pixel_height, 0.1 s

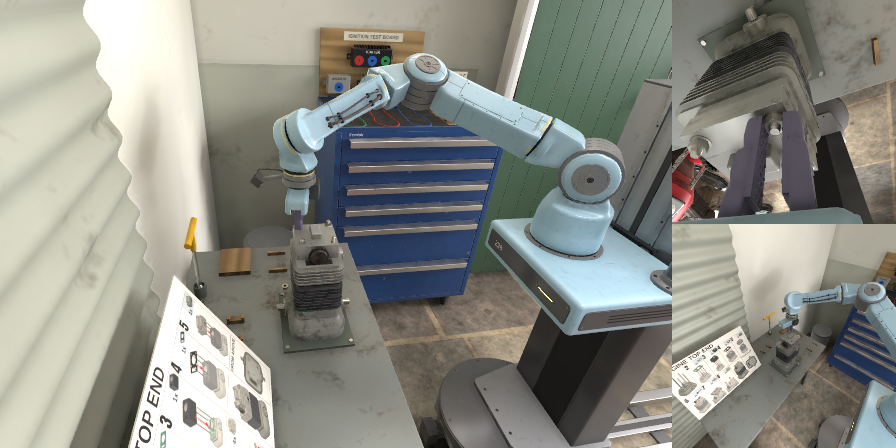R -60 441 754, 0 100 0, 0 0 100, 12. Camera 691, 2 51 86, 100 -5 0

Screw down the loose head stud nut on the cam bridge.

R299219251500554500488
